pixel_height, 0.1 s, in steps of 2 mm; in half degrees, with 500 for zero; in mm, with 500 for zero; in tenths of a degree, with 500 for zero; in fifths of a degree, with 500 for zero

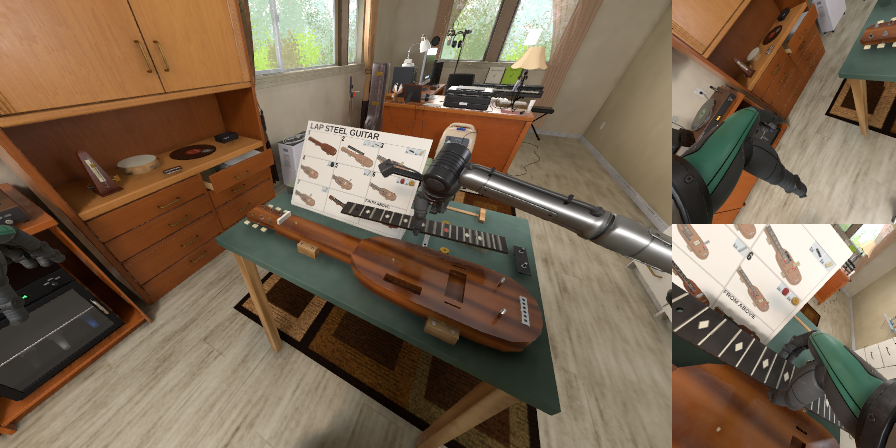R 210 352 451, 0 100 1, 39 -1 92, 51, tips 15 13 125, 23 79 125, 6 79 125, -10 43 56, -22 42 51. L -452 280 210, 1 100 1, 47 0 -88, 96, tips 15 12 123, 21 -106 124, 4 -106 125, -13 -107 122, -28 -104 102. Base. Head 0 30. Camera 1288, 0 62 78, 100 0 0

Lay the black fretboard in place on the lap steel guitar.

R396223466500504500485t501522497i499490499m499489497r500499500l500500500 L036282504t500500500m500500500r500500500 B500500500
